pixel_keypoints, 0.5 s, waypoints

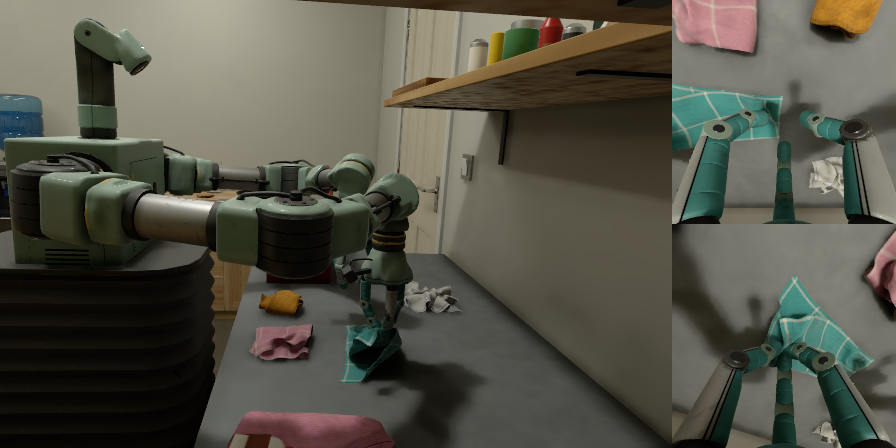R 87 189 844, -4 98 19, -15 -20 97, 0, tips 0 -11 148, 5 4 148, -5 4 148. L 30 126 1042, -4 98 20, -57 -19 80, 40, tips 0 28 146, 24 -14 147, -24 -14 147. Base. Camera 443, 4 -98 -20

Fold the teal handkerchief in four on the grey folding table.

R547599505545697496541682516t500521488i478486482m523486482 L514504500505575497519585503t500500500i500500499m500500499 B500500500
